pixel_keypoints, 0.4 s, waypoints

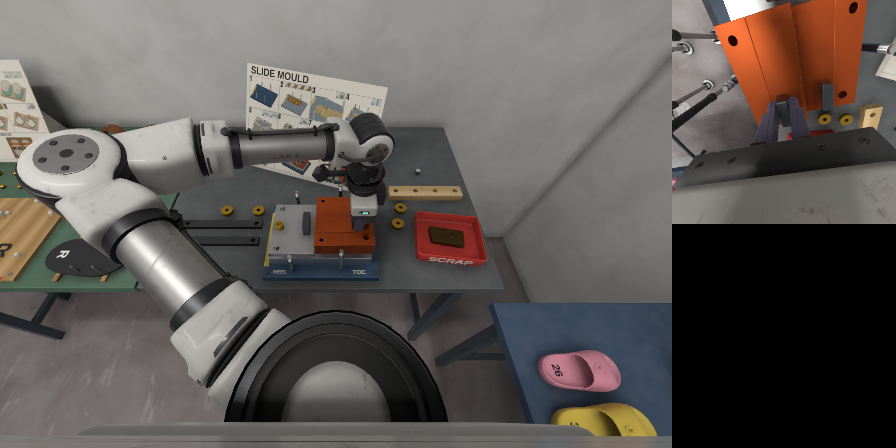R 51 -5 611, -1 58 82, 0 -82 58, 16. Base. Head 0 54. Camera 609, 0 -58 -81

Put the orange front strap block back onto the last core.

R525449525521507529520496513 E499500
